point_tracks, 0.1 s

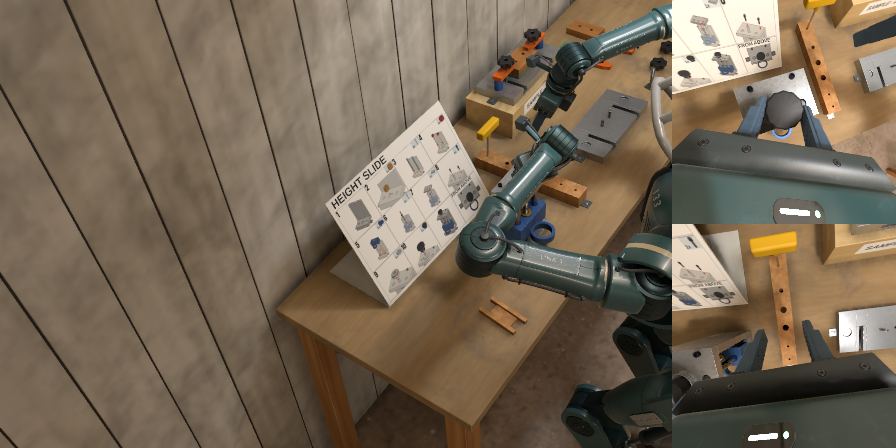R 494 -251 1971, -13 53 84, 55 -67 51, 50. L 431 -117 1839, -7 21 98, 93 -35 14, 48. Base. Camera 1531, -15 -68 -72
0: (557.7, 85.7, 1.870)
1: (533.5, 127.7, 1.953)
2: (545.7, 110.3, 1.988)
10: (543.5, 155.5, 1.722)
11: (539.8, 165.9, 1.844)
12: (513.0, 176.1, 1.834)
base: (0.000, 0.000, 0.000)

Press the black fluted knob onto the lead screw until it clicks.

0: (557.0, 85.7, 1.871)
1: (532.9, 127.7, 1.954)
2: (545.2, 110.3, 1.990)
10: (542.1, 158.2, 1.731)
11: (537.2, 170.7, 1.852)
12: (514.4, 179.3, 1.844)
